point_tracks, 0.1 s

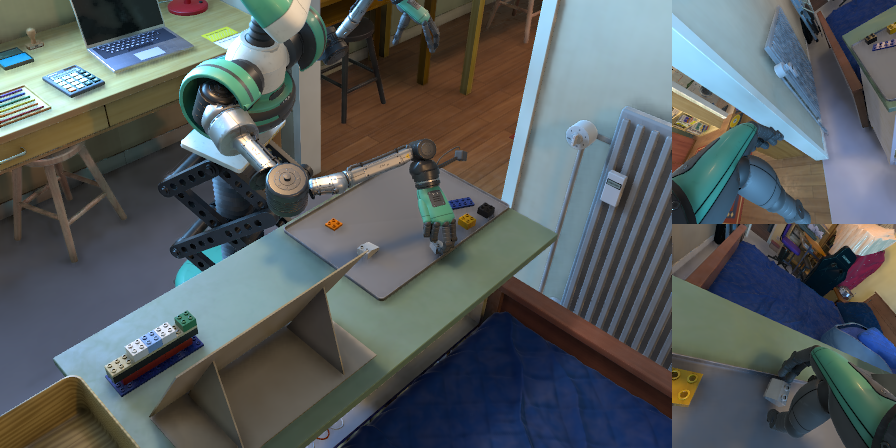R 247 37 1657, -2 77 64, 37 60 -71, 47, tips 15 16 124, 23 78 125, 6 77 125, -10 40 66, -21 39 60. L 234 -538 2066, -1 77 64, -92 -25 29, 96, tips 15 12 123, 21 -106 124, 4 -106 125, -13 -107 122, -28 -104 102. Base. Camera 1115, 1 -77 -64
0: (443.6, 199.2, 1.580)
1: (431.1, 230.2, 1.680)
2: (444.3, 247.2, 1.633)
3: (0.015, 0.016, 0.124)
4: (0.023, 0.078, 0.125)
5: (0.006, 0.077, 0.125)
6: (-0.010, 0.040, 0.066)
7: (-0.021, 0.039, 0.060)
10: (416.5, 4.8, 1.989)
11: (394.6, 40.2, 2.082)
12: (431.6, 47.2, 2.049)
13: (0.015, 0.012, 0.123)
14: (0.021, -0.106, 0.124)
15: (0.004, -0.106, 0.125)
16: (-0.013, -0.107, 0.122)
17: (-0.028, -0.104, 0.102)
base: (0.000, 0.000, 0.000)

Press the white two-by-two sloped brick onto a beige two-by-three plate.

0: (442.3, 197.6, 1.583)
1: (429.9, 228.6, 1.683)
2: (443.2, 245.7, 1.636)
3: (0.015, 0.015, 0.124)
5: (0.005, 0.078, 0.125)
6: (-0.010, 0.040, 0.065)
10: (416.4, 4.8, 1.989)
11: (394.6, 40.2, 2.082)
12: (431.5, 47.2, 2.049)
